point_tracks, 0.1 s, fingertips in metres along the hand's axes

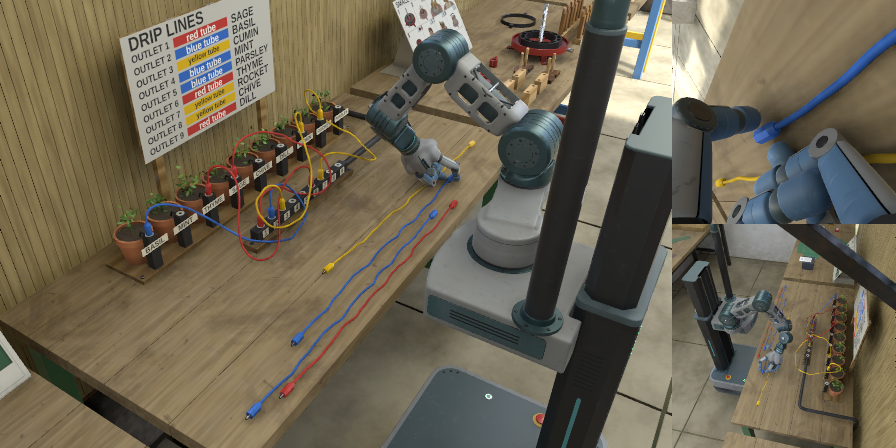R 292 -127 1751, 62 46 64, -72 2 69, 17, tips 0 -41 157, -17 0 122, 0 -6 144, 23 0 94. Base. Camera 916, -1 -82 -58
0: (417.9, 153.5, 1.674)
1: (446.9, 176.2, 1.738)
2: (435.7, 177.1, 1.764)
3 thumb: (0.000, -0.041, 0.157)
4 index: (-0.017, 0.000, 0.122)
5 middle: (0.000, -0.006, 0.144)
6 ring: (0.023, 0.000, 0.094)
base: (0.000, 0.000, 0.000)

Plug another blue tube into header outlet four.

0: (418.0, 153.8, 1.675)
1: (445.6, 176.6, 1.742)
2: (437.0, 177.3, 1.761)
3 thumb: (0.000, -0.034, 0.160)
4 index: (-0.024, 0.000, 0.113)
5 middle: (0.000, -0.007, 0.143)
6 ring: (0.024, 0.000, 0.098)
